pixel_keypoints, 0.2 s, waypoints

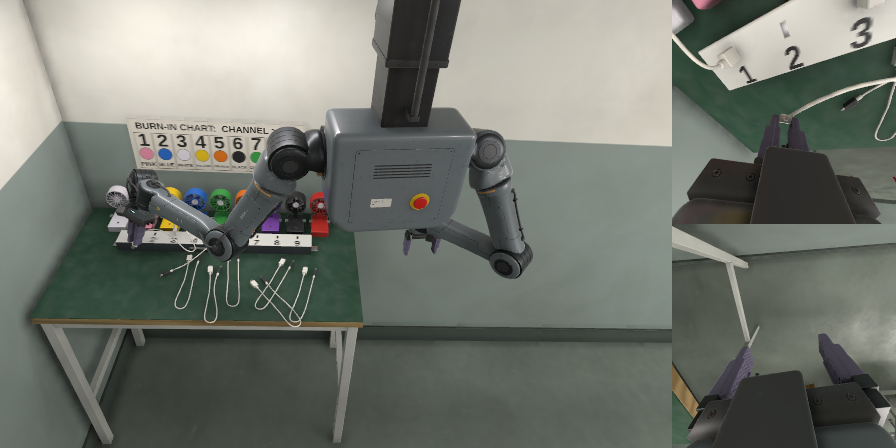R 298 92 1672, -7 77 63, 99 -5 16, 94. L -647 50 1514, -29 88 38, 86 41 -30, 15. Base. Camera 1133, 7 -77 -63

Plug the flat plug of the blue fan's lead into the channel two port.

R588498500 L302470495303519505299516500 B500500500
